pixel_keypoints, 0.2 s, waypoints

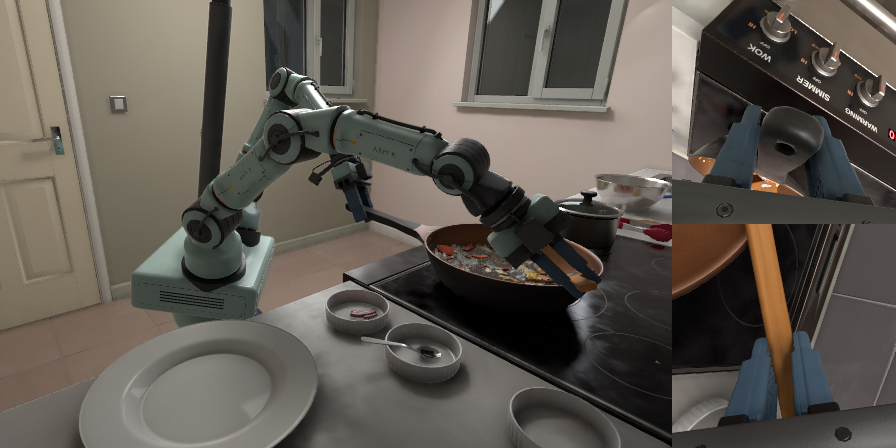R 331 78 541, 70 71 -10, 67 -69 -28, 17. L 66 -19 920, 31 93 -18, 51 0 86, 37. Camera 1277, 2 -95 -31

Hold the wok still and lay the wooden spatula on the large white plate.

R676487498736587493748572502 L511416500532487495523486505
